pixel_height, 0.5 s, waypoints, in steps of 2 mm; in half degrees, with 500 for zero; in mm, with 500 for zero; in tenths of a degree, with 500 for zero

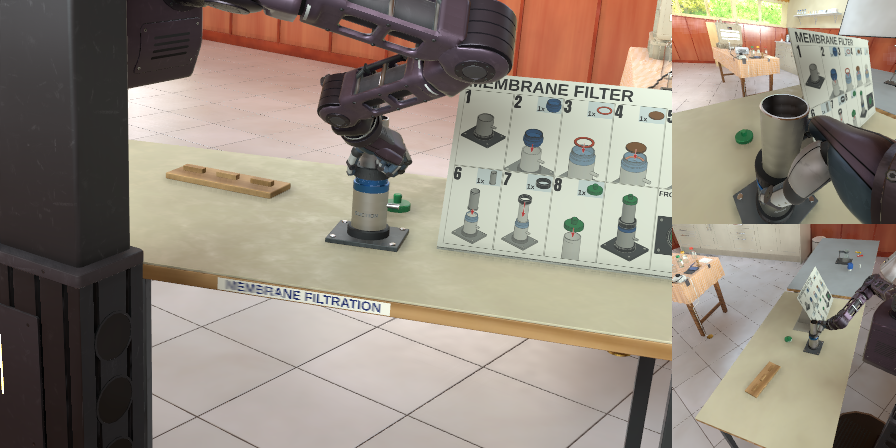R 82 423 1536, -18 82 55, 95 0 30, 57, tips 12 3 104, 21 73 105, 5 74 105, -8 35 48, -18 34 44. Base. Camera 1342, 2 32 95, 100 -5 0

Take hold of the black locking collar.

R373168459500396499510t500496500i500506500m500506500r500499506l500499505 B500500500
